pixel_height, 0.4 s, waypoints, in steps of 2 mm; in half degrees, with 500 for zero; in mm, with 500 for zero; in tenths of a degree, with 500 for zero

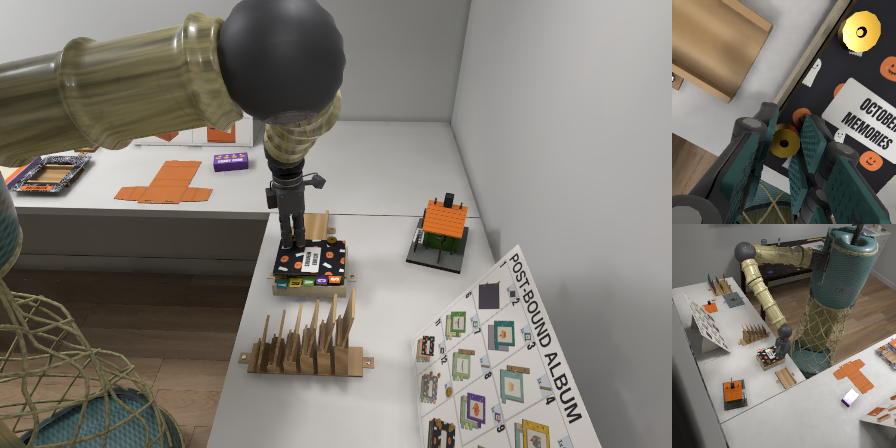R -106 665 786, 0 100 0, 22 0 -98, 21. Base. Camera 1603, -1 63 78, 100 1 0

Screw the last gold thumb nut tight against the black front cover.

R292234469500597500497 B500500500
